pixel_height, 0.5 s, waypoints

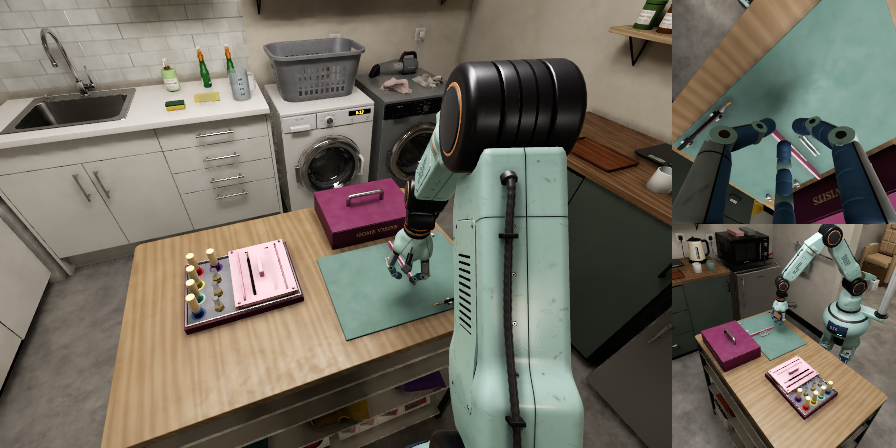R 183 633 526, 0 100 0, -63 0 78, 23, tips 0 -20 147, 17 10 147, -17 10 147. Base. Head -34 41. Camera 724, 0 66 75, 100 0 0

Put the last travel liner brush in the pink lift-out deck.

R465283073500541499501t500500500i500500500m500500500 B500500500
